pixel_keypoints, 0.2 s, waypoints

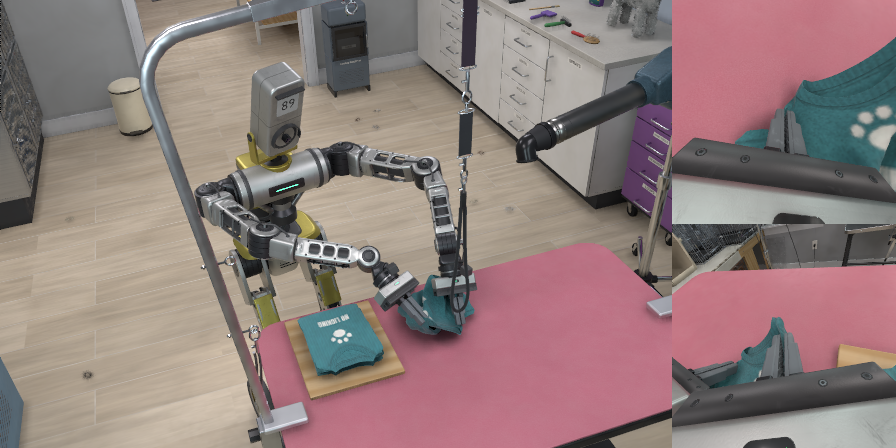R 219 242 1708, 64 72 -29, -73 44 -53, 4. L 337 260 1813, 16 99 -6, -98 15 -8, 3. Base. Camera 2189, -8 -82 -57

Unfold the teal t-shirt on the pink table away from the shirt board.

R553590501586640500582644502 L615564490618631485629628486
